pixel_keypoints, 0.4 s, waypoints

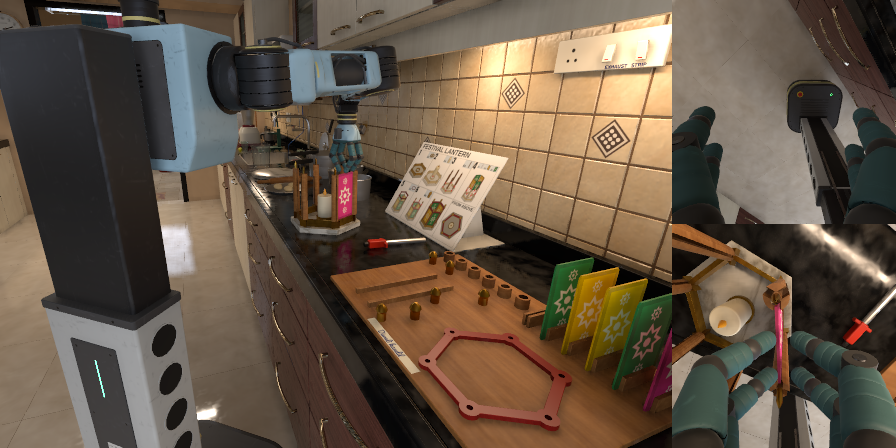R 32 -180 1155, -1 95 33, 77 22 -60, 11, tips 19 -14 131, 19 13 131, -19 14 131, -19 -14 131. L -479 -313 1079, 0 95 32, 94 11 -31, 112, tips 19 66 131, 19 -66 131, -19 -66 131, -19 66 131. Base. Camera 415, 1 -95 -32

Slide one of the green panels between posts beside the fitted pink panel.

R546347363538412373549415362t500500500i500500500m500500500r500500500 L333277499 B500500500
